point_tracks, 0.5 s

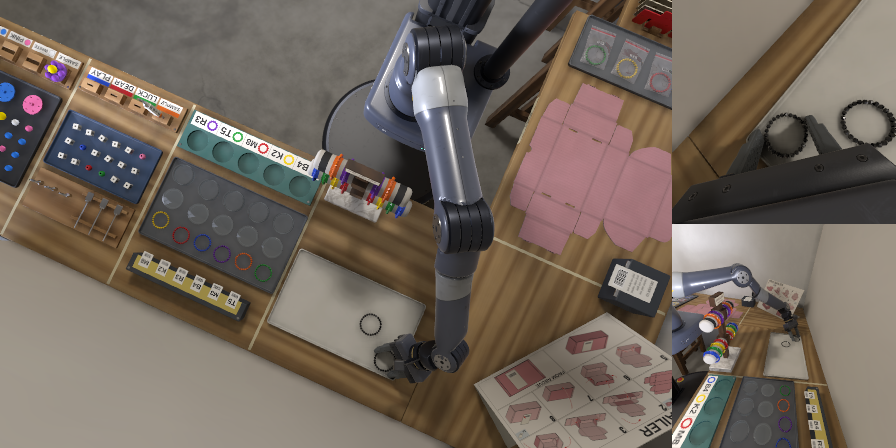R 135 374 1064, -56 36 75, -47 -88 6, 63. Base. Camera 1108, -1 -7 -100
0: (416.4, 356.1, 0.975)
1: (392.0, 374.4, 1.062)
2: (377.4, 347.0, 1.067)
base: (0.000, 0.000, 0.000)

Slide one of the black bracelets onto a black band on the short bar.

0: (423.8, 351.2, 0.934)
1: (396.0, 366.4, 1.026)
2: (380.9, 341.5, 1.021)
